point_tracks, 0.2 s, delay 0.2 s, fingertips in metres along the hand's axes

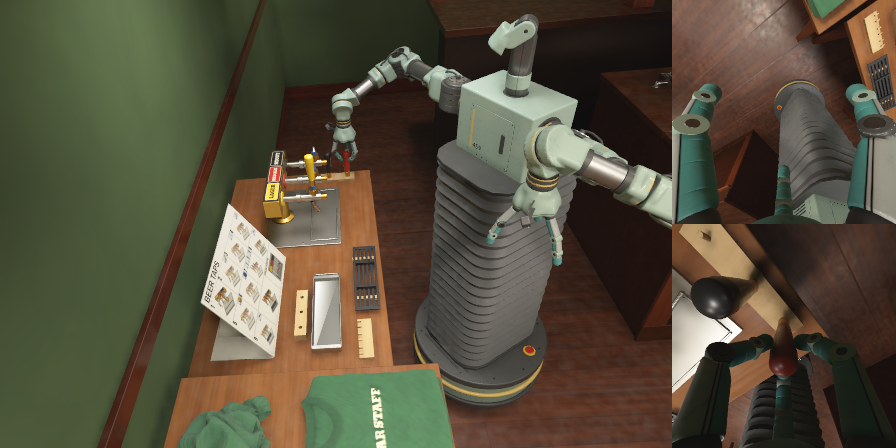R 43 -284 2020, 8 75 65, 93 -29 22, 27, tips 0 -23 147, 19 11 147, -18 10 147. L 431 31 1074, 8 76 65, -100 4 8, 142, tips 0 82 147, 71 -41 147, -71 -41 147. Base. Camera 1204, -8 -76 -65
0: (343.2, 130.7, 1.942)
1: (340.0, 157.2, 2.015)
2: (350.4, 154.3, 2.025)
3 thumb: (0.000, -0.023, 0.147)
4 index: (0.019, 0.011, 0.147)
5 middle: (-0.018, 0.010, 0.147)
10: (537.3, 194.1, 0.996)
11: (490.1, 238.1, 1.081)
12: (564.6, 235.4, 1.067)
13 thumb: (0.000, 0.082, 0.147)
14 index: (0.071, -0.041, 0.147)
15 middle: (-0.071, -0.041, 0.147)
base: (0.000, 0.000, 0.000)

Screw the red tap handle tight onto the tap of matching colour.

0: (343.2, 130.7, 1.942)
1: (342.1, 156.7, 2.017)
2: (348.4, 154.9, 2.024)
3 thumb: (0.000, -0.009, 0.140)
4 index: (0.002, 0.002, 0.138)
5 middle: (-0.002, 0.001, 0.138)
10: (537.2, 194.0, 0.996)
11: (490.0, 238.0, 1.081)
12: (564.4, 235.3, 1.067)
